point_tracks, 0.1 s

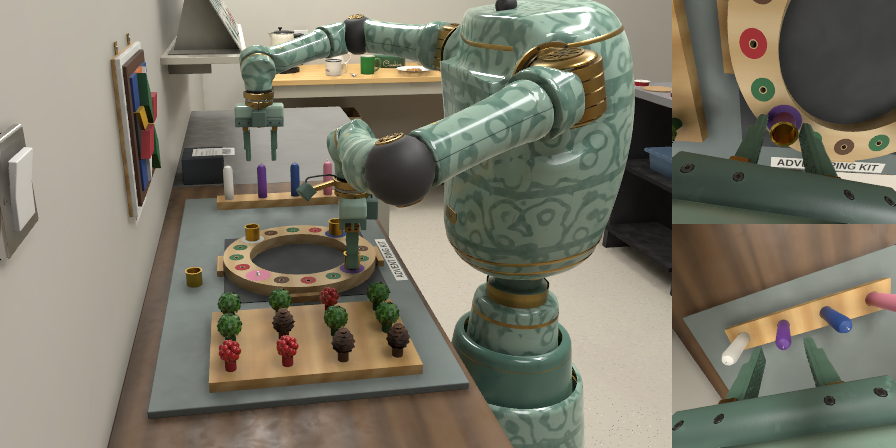R -178 -163 1578, 0 93 36, 100 -3 7, 48. L 29 59 1216, 1 93 36, 0 -36 93, 40. Base. Camera 557, 0 -93 -36
0: (258.0, 103.9, 1.534)
1: (245.8, 154.6, 1.575)
2: (274.6, 154.0, 1.580)
10: (351.2, 193.2, 1.173)
11: (350.7, 248.8, 1.244)
12: (351.4, 262.1, 1.188)
base: (0.000, 0.000, 0.000)

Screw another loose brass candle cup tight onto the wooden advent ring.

0: (258.1, 103.9, 1.534)
1: (245.8, 154.6, 1.575)
2: (274.6, 154.0, 1.580)
10: (350.9, 192.9, 1.173)
11: (350.7, 252.8, 1.225)
12: (350.8, 257.3, 1.207)
